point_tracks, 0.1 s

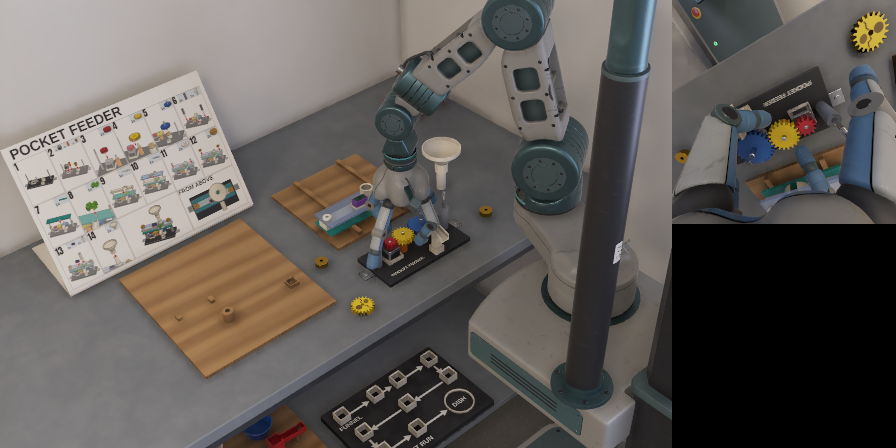R 127 14 1721, 7 78 62, -83 -30 47, 52, tips 0 -36 157, 109 0 149, 0 35 157, -110 0 149. Base. Camera 1148, -8 -78 -62
0: (400.1, 179.3, 1.647)
1: (418.4, 236.2, 1.704)
2: (385.8, 224.7, 1.738)
3: (0.000, -0.036, 0.157)
4: (0.109, 0.000, 0.149)
5: (0.000, 0.035, 0.157)
6: (-0.110, 0.000, 0.149)
base: (0.000, 0.000, 0.000)

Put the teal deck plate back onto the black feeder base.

0: (400.1, 178.5, 1.646)
1: (418.5, 235.5, 1.703)
2: (385.6, 223.8, 1.737)
4: (0.120, 0.000, 0.141)
5: (0.000, 0.036, 0.157)
6: (-0.122, 0.000, 0.140)
